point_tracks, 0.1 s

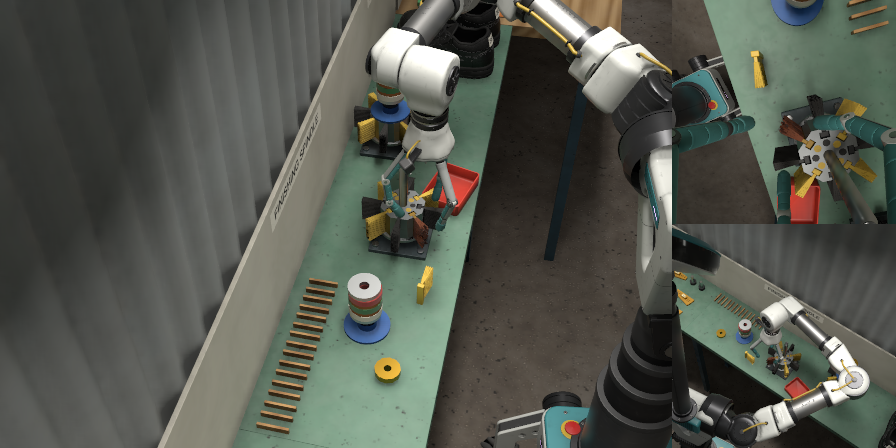R 158 -23 1508, 4 70 71, -51 -60 62, 71, tips 0 -42 199, 36 21 199, -36 21 199. Camera 1195, -4 -70 -71
0: (426.4, 158.7, 1.423)
1: (439.4, 225.5, 1.480)
2: (409.8, 195.2, 1.537)
3: (0.000, -0.042, 0.199)
4: (0.036, 0.021, 0.199)
5: (-0.036, 0.021, 0.199)

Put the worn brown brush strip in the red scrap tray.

0: (426.4, 161.3, 1.428)
1: (438.1, 226.4, 1.487)
2: (411.0, 198.7, 1.539)
3: (0.000, -0.037, 0.199)
4: (0.031, 0.018, 0.199)
5: (-0.031, 0.018, 0.199)
